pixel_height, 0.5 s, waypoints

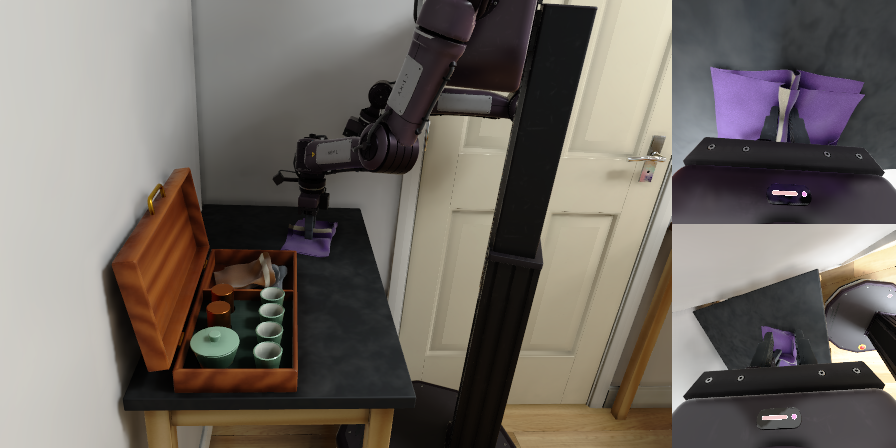R 70 436 1364, -31 95 4, 94 32 -13, 30. L -34 586 1223, 0 100 0, 16 0 99, 15. Base. Camera 600, 3 41 91, 100 -6 0

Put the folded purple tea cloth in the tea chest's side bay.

R351163164 L309233011500500500493 B500500500
